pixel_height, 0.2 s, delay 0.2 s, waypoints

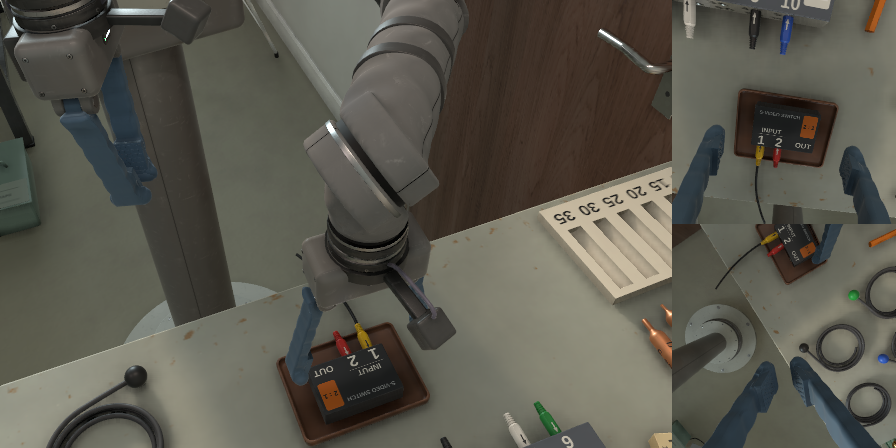R -184 398 427, 7 100 -2, 2 -2 -100, 14. L 18 563 362, -1 100 4, -93 0 -36, 117. Camera 666, -1 73 68, 100 1 0

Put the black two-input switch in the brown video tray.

R132179269499500499500 L353287150502500500506
